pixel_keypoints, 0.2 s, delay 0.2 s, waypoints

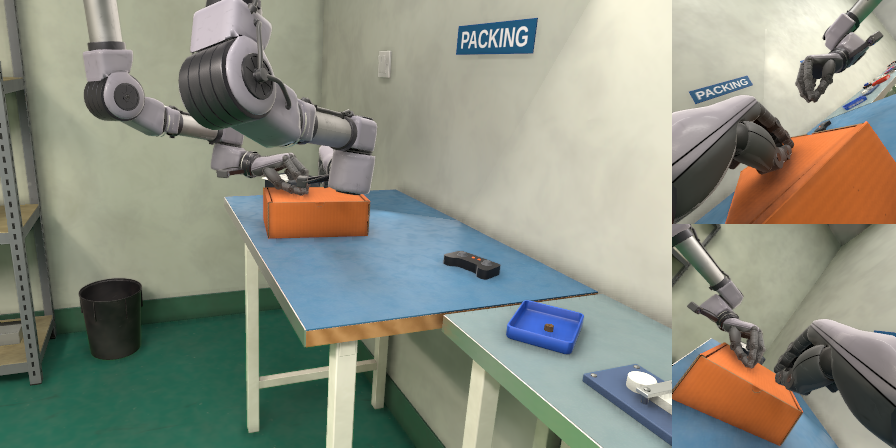R -23 -91 1132, -14 46 88, -7 -89 45, 0, tips 14 43 124, 21 53 125, 5 51 125, -12 41 60, -27 39 54. L -84 -77 1256, 64 76 -12, -66 63 41, 0, tips 15 -46 120, 21 -55 126, 5 -52 125, -12 -43 56, -28 -40 51. Base. Camera 377, 4 -96 -28

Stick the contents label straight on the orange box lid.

R496387500489441501488429500t500504499i500498499m500499500r500500499l499500499 L432373493t501493499i499508497m500505498r500501503l500501502 B500500500
